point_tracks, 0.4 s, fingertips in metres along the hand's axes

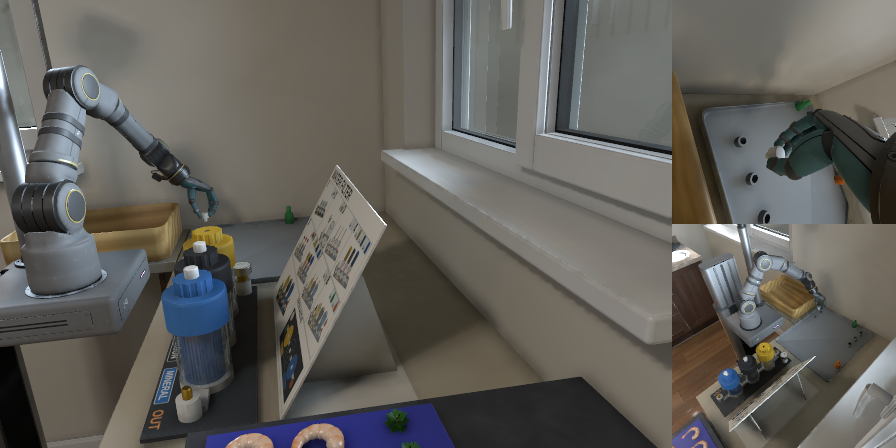R -373 -30 1432, 17 98 12, 83 -21 52, 13, tips 13 25 104, 18 52 105, 4 49 105. Base. Camera 449, -5 -95 -29
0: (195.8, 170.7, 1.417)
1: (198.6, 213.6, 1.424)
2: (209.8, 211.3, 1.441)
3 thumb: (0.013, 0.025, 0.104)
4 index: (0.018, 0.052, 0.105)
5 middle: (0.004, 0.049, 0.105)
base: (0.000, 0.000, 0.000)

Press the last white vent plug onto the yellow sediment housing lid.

0: (196.2, 155.1, 1.300)
1: (199.0, 201.6, 1.309)
2: (206.8, 200.6, 1.314)
3 thumb: (0.014, 0.035, 0.101)
4 index: (0.017, 0.044, 0.103)
5 middle: (0.004, 0.045, 0.104)
